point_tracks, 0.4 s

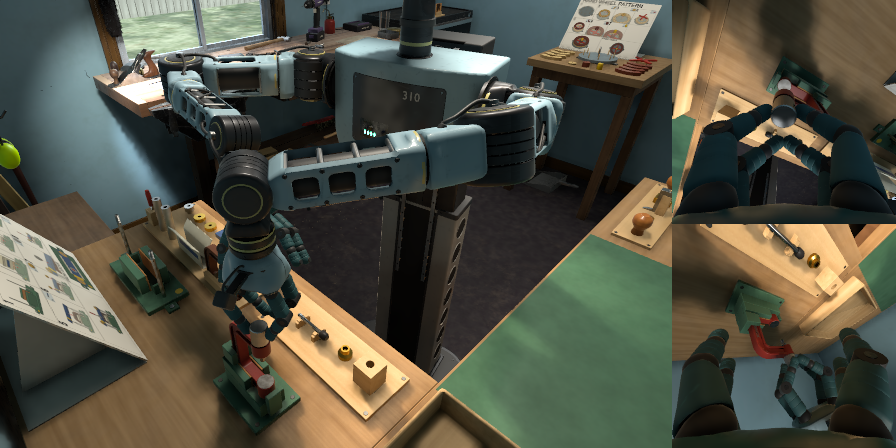R -118 68 713, 22 97 -5, 93 -23 -29, 112, tips 19 -66 131, 19 66 131, -19 66 131, -19 -66 131. L -104 137 629, 1 82 57, -95 -17 26, 20, tips 19 18 131, 19 -18 131, -19 -7 127, -19 6 127. Base. Camera 657, 0 -82 -57
0: (246.8, 193.3, 0.719)
1: (228.0, 272.6, 0.732)
2: (299.1, 256.2, 0.693)
3: (0.019, -0.066, 0.131)
4: (0.019, 0.066, 0.131)
5: (-0.019, 0.066, 0.131)
6: (-0.019, -0.066, 0.131)
10: (253.5, 253.5, 0.560)
11: (250.4, 315.4, 0.634)
12: (275.7, 321.8, 0.624)
13: (0.019, 0.018, 0.131)
14: (0.019, -0.018, 0.131)
15: (-0.019, -0.007, 0.127)
16: (-0.019, 0.006, 0.127)
base: (0.000, 0.000, 0.000)

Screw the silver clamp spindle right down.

0: (247.1, 193.2, 0.719)
1: (228.2, 272.5, 0.732)
2: (299.3, 256.3, 0.693)
10: (261.2, 258.5, 0.553)
11: (266.9, 317.8, 0.631)
12: (273.5, 329.3, 0.613)
13: (0.019, 0.007, 0.127)
14: (0.019, -0.002, 0.125)
15: (-0.019, -0.005, 0.126)
16: (-0.019, 0.004, 0.126)
